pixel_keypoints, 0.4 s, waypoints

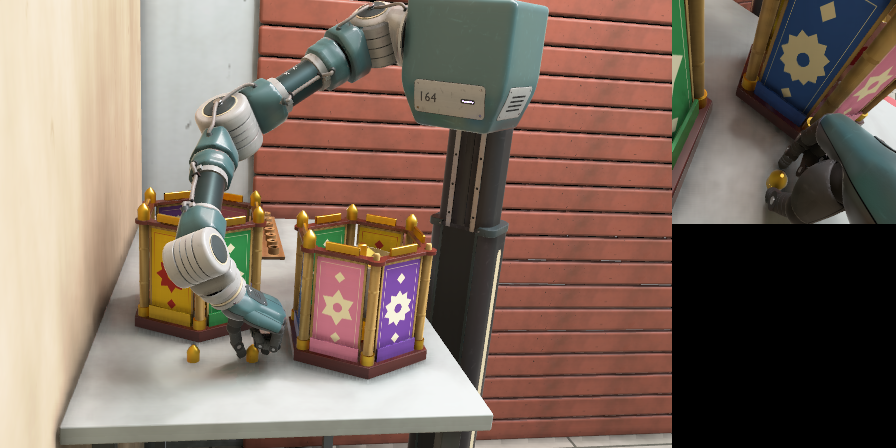R -132 200 1075, -16 85 50, 92 -5 38, 12, tips 15 29 124, 15 67 125, 7 43 74, -10 40 66, -22 39 59. Base. Camera 514, 7 -96 -28

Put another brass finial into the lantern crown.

R425600502409691503424688500t500506500i501494500m500500500r500500500l500500500 B500500500
